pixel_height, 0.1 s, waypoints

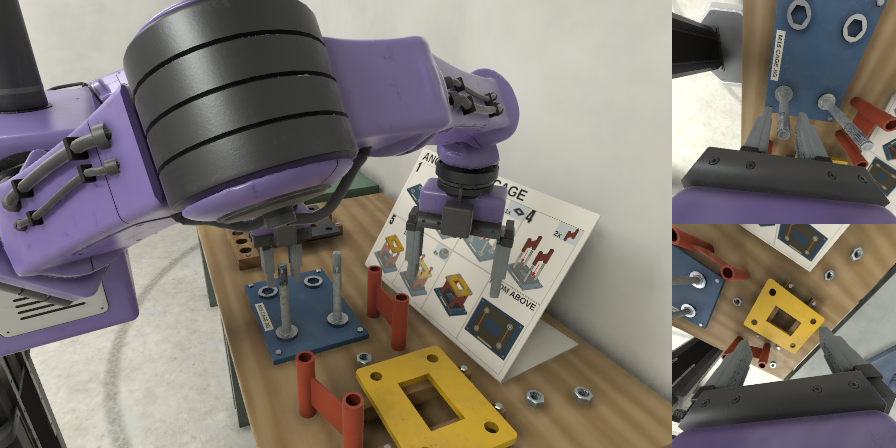R 149 307 484, 0 100 0, 92 0 -39, 94. L -95 399 636, 0 100 0, 93 0 37, 34. Base. Camera 538, 0 43 90, 100 1 0

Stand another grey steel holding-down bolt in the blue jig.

R452274232500499500500 L276237203500499500500 B500500500
